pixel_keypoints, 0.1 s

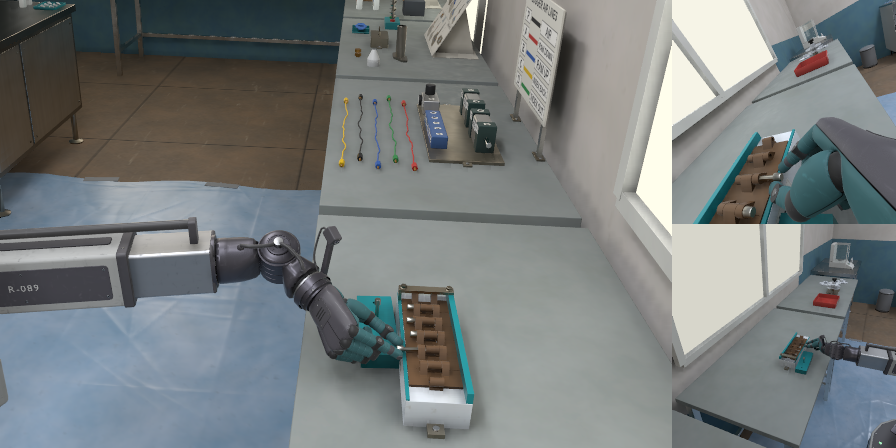R 87 180 1098, 89 43 17, -6 48 -88, 0, tips 15 38 122, 15 67 123, 7 33 73, -8 30 66, -18 31 58. Base. Camera 1583, 4 -90 -44

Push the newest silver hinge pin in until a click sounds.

R480630498551672500551687496t500493500i500501500m500500508r500500505l500501506
